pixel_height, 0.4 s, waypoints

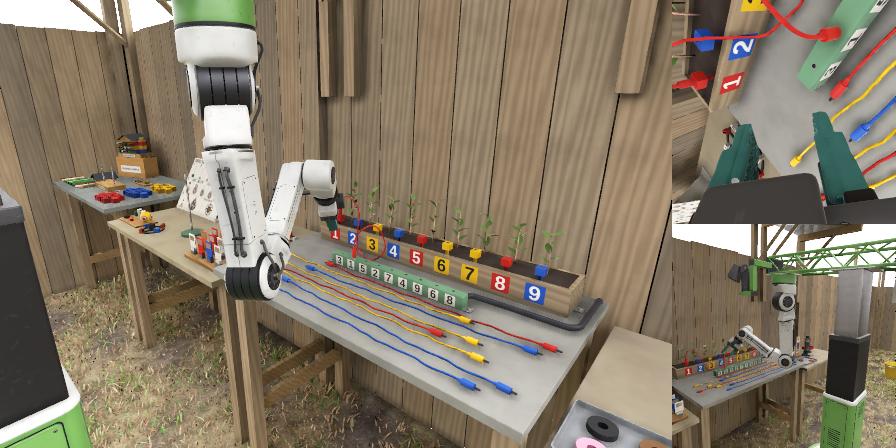R -15 363 1179, 13 74 65, 2 66 -75, 44. Base. Camera 538, 0 30 95, 100 2 0

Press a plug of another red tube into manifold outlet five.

R331216179508537570500 B500500500
